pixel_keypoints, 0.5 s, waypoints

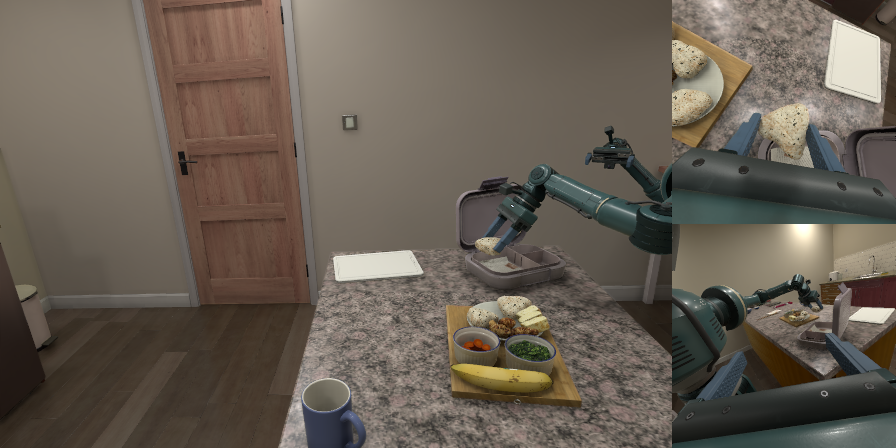R 922 -209 1486, -58 36 -73, -81 -15 57, 110. L 426 49 1186, -54 80 27, -8 -37 93, 63. Base. Camera 597, -7 -94 -32

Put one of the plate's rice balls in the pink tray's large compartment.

R773394500 L680480566650522565656536575 B500500500
